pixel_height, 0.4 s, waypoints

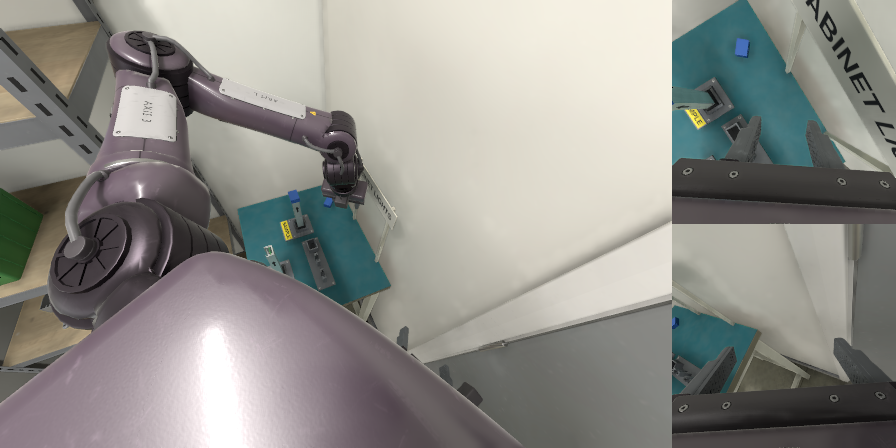R 198 611 63, 32 63 71, 72 32 -61, 110. L 32 553 448, 10 94 32, 96 -1 -27, 50. Base. Head 40 56. Camera 794, 0 83 56, 100 0 0

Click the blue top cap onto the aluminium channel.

R423351183 L332198129502506501500 B500500500
